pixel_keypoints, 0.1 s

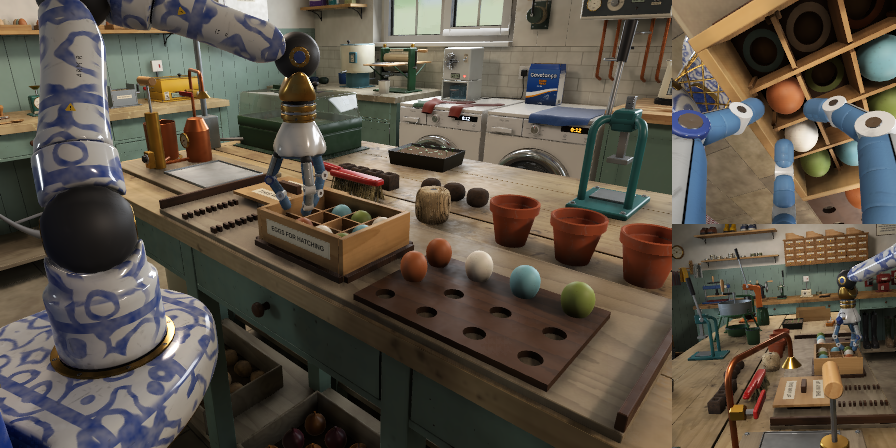R -63 -38 869, 0 93 37, 98 7 -17, 38, tips 0 -27 147, 23 14 146, -23 14 146. Base. Camera 386, -2 -93 -36

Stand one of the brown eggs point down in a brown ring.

R474377533458473522491475520t500499499i500500500m500500500 B500500500
